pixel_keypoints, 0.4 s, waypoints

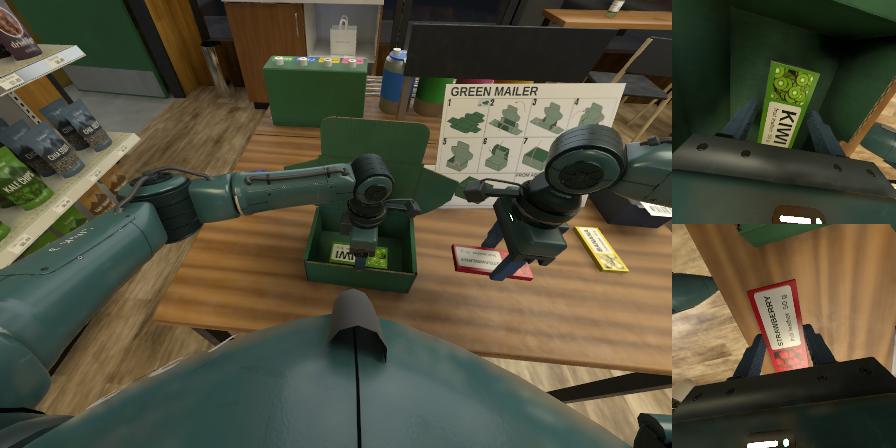R 276 61 449, 0 64 77, 14 -76 63, 53. L 54 64 562, 0 65 76, -13 76 -64, 70. Base. Head 3 50. Camera 515, 0 -64 -77

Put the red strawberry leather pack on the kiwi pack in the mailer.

R624462551601556547597510536 L520450342514548363518493377 B500500500 E500500
